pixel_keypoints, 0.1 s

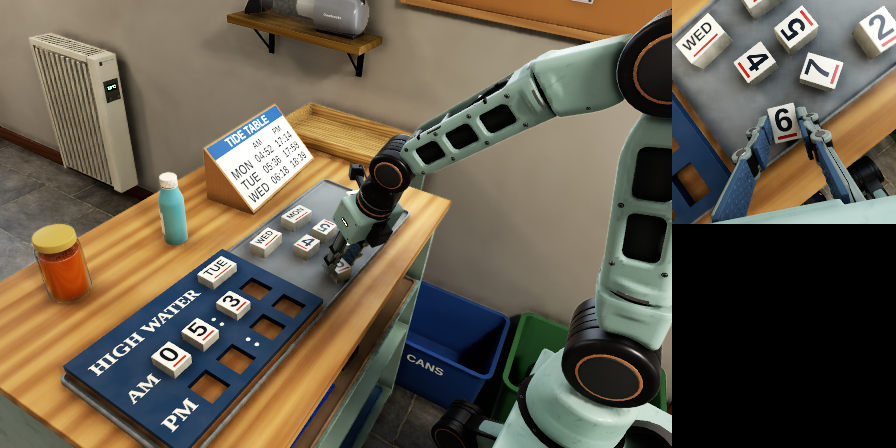R 9 69 921, -29 56 77, 82 -28 51, 34. Base. Camera 638, 9 -81 -58

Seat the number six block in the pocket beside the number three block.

R524496496494555498514543495 B500500500
